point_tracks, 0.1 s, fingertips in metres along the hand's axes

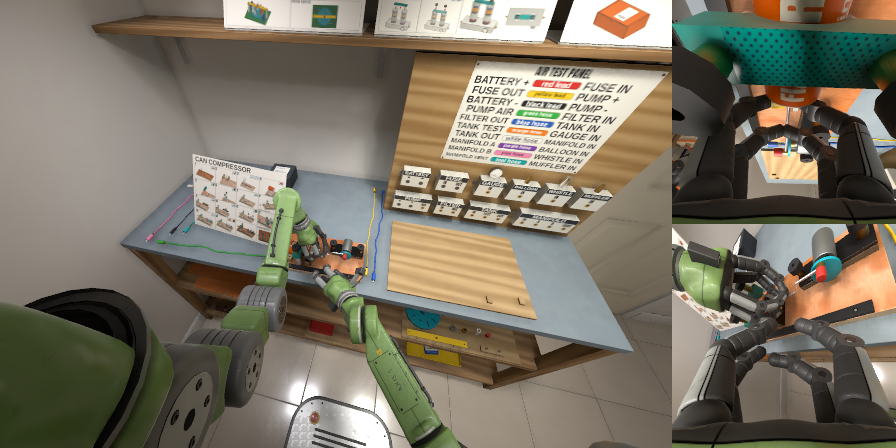R -24 160 749, -35 -26 90, 72 55 43, 18, tips 19 -14 147, 18 20 146, -18 -11 132, -18 -31 147. L -56 104 856, 35 68 64, 20 -72 66, 23, tips 18 20 146, 18 -19 146, -18 -5 140, -18 5 140. Base. Camera 771, 0 -67 -74
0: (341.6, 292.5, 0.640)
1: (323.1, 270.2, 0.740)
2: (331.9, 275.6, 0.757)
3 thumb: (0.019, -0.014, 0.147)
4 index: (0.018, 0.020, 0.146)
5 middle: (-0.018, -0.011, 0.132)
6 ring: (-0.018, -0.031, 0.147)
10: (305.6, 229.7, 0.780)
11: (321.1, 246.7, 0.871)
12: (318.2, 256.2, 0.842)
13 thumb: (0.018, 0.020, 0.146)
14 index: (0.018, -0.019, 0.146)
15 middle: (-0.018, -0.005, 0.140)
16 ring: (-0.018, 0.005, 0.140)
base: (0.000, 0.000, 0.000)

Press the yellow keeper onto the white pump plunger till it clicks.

5 middle: (-0.018, -0.012, 0.132)
10: (305.5, 229.6, 0.780)
11: (320.6, 248.3, 0.866)
12: (318.7, 254.5, 0.847)
13 thumb: (0.018, -0.006, 0.133)
14 index: (0.018, 0.019, 0.124)
15 middle: (-0.018, 0.020, 0.122)
16 ring: (-0.018, -0.019, 0.123)
